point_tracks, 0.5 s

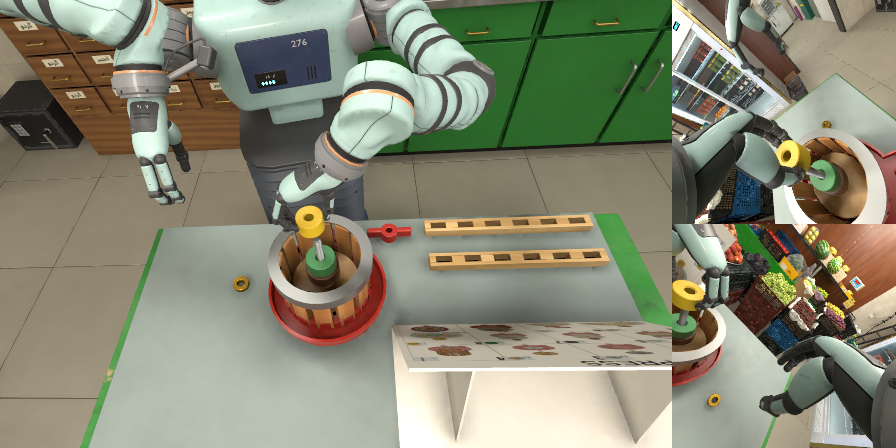R -219 -60 545, 8 59 80, -2 80 -59, 46, tips 13 10 104, 20 69 105, 6 69 106. L -39 -8 551, 8 59 80, 97 -24 8, 31, tips 13 -16 104, 20 -60 105, 6 -60 105. Base. Camera 686, -8 -59 -80
0: (136.2, 108.8, 0.449)
1: (184.1, 162.9, 0.565)
2: (171.9, 197.9, 0.526)
3: (0.013, 0.010, 0.104)
4: (0.020, 0.069, 0.105)
5: (0.006, 0.069, 0.106)
10: (293.5, 155.8, 0.455)
11: (325.2, 213.3, 0.553)
12: (289.8, 221.8, 0.549)
13: (0.013, -0.016, 0.104)
14: (0.020, -0.060, 0.105)
15: (0.006, -0.060, 0.105)
base: (0.000, 0.000, 0.000)

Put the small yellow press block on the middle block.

0: (136.2, 109.0, 0.449)
1: (184.1, 163.1, 0.565)
2: (172.0, 198.1, 0.526)
3: (0.013, 0.009, 0.104)
4: (0.020, 0.068, 0.105)
10: (299.5, 166.0, 0.461)
11: (325.3, 222.5, 0.558)
12: (300.3, 228.8, 0.555)
13: (0.014, -0.031, 0.101)
14: (0.019, -0.052, 0.103)
15: (0.005, -0.052, 0.103)
